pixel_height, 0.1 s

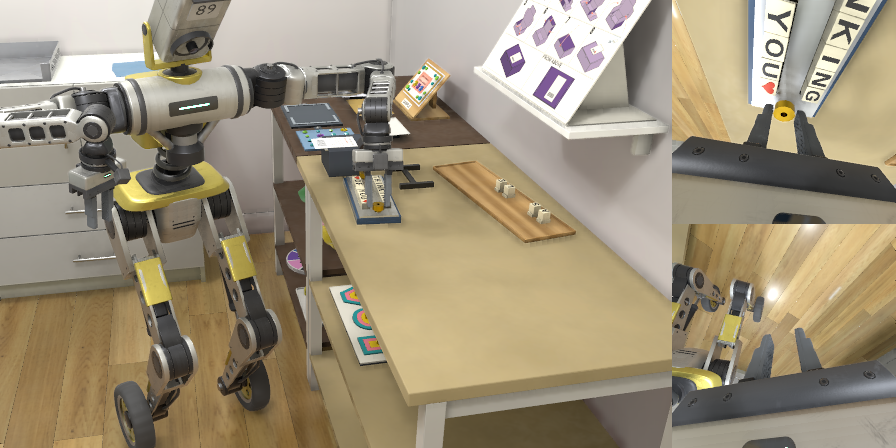R -473 689 1419, -11 99 7, -49 0 -87, 30. L 106 743 1633, 4 95 -30, 99 0 12, 30. Base. Camera 792, 0 44 90, 100 -1 0

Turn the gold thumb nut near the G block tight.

R099217103 L378200051519500502500 B500500500
